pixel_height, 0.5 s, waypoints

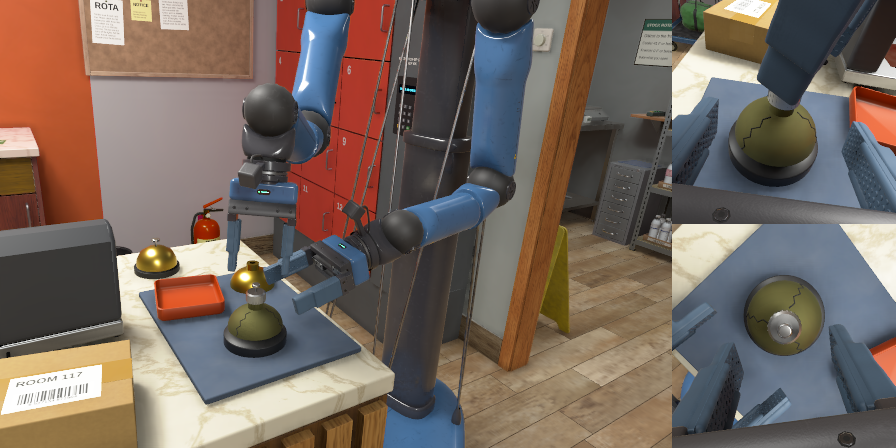R -94 312 682, -3 97 -23, -100 -5 -7, 66. L -53 355 695, -82 28 -49, -52 0 86, 94. Base. Camera 442, 2 33 94, 100 -6 0

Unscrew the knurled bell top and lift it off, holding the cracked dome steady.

R255293088527505496476 L256313053499501500500 B500500500
